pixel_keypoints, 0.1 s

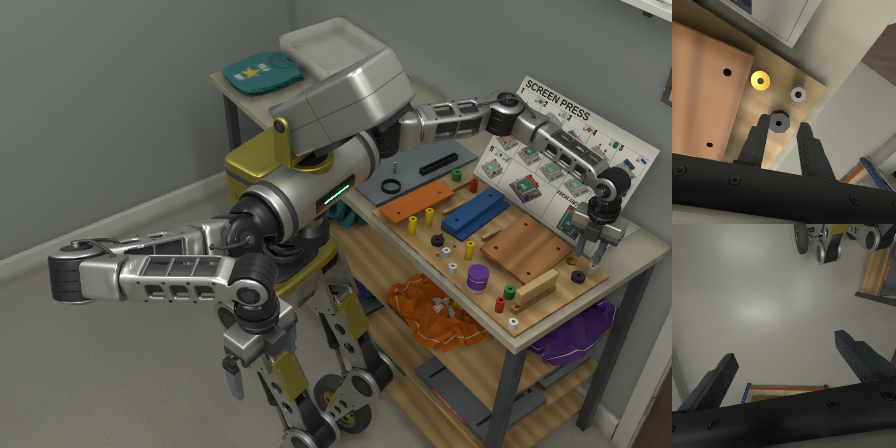R -118 236 1183, 1 75 66, 64 -51 57, 110. L 586 71 1675, 0 75 67, 80 41 -45, 32. Base. Camera 2051, -1 -75 -66

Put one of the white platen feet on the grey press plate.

R422641500 L769486510767550510746538509 B500500500
